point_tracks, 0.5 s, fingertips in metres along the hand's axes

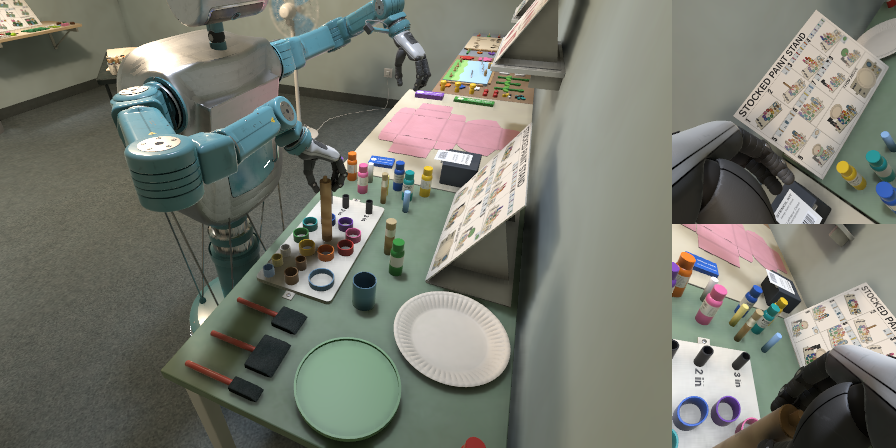R -29 -92 915, 2 80 60, 92 -25 30, 26, tips 15 28 124, 21 69 125, 4 69 125. L 214 -414 1111, 1 80 61, -72 -42 56, 43, tips 15 -18 124, 21 -76 126, 4 -77 125. Base. Camera 1419, -1 -79 -61
0: (321.1, 139.4, 0.842)
1: (314.3, 187.3, 0.908)
2: (331.8, 183.3, 0.922)
3 thumb: (0.015, 0.028, 0.124)
4 index: (0.021, 0.069, 0.125)
5 middle: (0.004, 0.069, 0.125)
10: (412.3, 38.5, 1.038)
11: (398.8, 80.7, 1.129)
12: (416.5, 85.2, 1.093)
13 thumb: (0.015, -0.018, 0.124)
14 index: (0.021, -0.076, 0.126)
15 middle: (0.004, -0.077, 0.125)
base: (0.000, 0.000, 0.000)

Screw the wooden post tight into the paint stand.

0: (321.7, 139.7, 0.839)
1: (319.7, 191.3, 0.892)
2: (327.4, 180.2, 0.932)
3 thumb: (0.015, 0.023, 0.124)
4 index: (0.021, 0.072, 0.125)
5 middle: (0.004, 0.071, 0.125)
10: (412.2, 38.4, 1.038)
11: (398.7, 80.6, 1.129)
12: (416.4, 85.1, 1.093)
